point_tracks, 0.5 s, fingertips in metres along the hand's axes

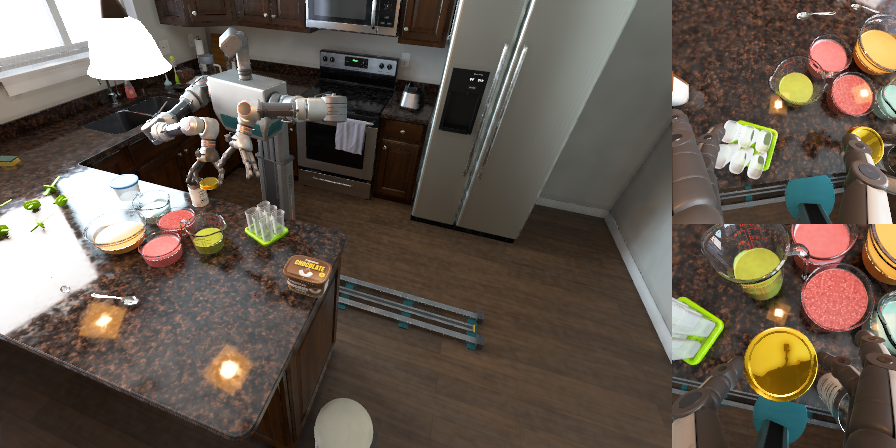R -568 -191 1490, -7 98 19, -100 -8 4, 78, tips 0 -52 145, 23 82 143, 0 43 147, -23 77 145. L -408 -217 1345, -29 94 17, -87 -34 36, 126, tips 0 76 145, 23 -101 130, 0 -74 147, -23 -101 130. Base. Camera 1005, 4 -78 -63
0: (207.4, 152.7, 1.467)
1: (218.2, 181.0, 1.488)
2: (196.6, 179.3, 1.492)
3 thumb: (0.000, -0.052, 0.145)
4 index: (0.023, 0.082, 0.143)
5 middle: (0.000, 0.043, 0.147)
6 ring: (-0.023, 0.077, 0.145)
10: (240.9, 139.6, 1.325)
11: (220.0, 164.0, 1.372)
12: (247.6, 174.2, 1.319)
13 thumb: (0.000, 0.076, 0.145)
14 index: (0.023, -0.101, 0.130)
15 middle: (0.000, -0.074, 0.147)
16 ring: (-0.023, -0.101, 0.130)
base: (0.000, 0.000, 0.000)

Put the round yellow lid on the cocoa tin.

0: (188.8, 150.2, 1.482)
1: (198.0, 178.2, 1.504)
2: (180.0, 176.7, 1.507)
3 thumb: (0.000, -0.032, 0.144)
4 index: (0.023, 0.079, 0.145)
5 middle: (0.000, 0.013, 0.141)
6 ring: (-0.023, 0.078, 0.145)
10: (240.7, 139.6, 1.325)
11: (219.8, 164.0, 1.372)
12: (247.4, 174.1, 1.319)
14 index: (0.023, -0.103, 0.129)
16 ring: (-0.023, -0.103, 0.129)
